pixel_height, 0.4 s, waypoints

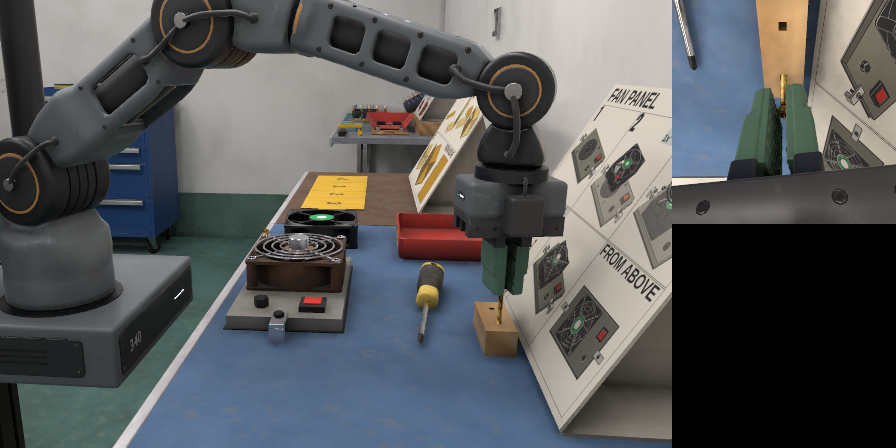R 171 210 599, 0 100 0, 99 0 10, 8. Base. Camera 288, 0 25 97, 100 -1 0

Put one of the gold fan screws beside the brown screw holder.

R500282072500500500497 B501500500
